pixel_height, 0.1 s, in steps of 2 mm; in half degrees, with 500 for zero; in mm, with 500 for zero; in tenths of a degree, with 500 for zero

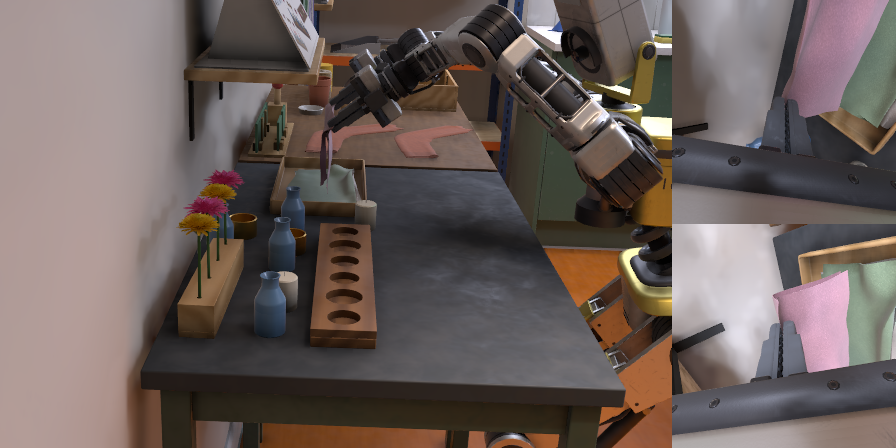R 14 382 1874, -79 62 2, 62 79 0, 2. L 12 381 1663, -79 61 1, 61 79 0, 2. Base. Camera 1352, 1 33 94, 100 -3 0

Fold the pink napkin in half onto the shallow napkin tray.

R323104482500500504498 L320125483500500503499
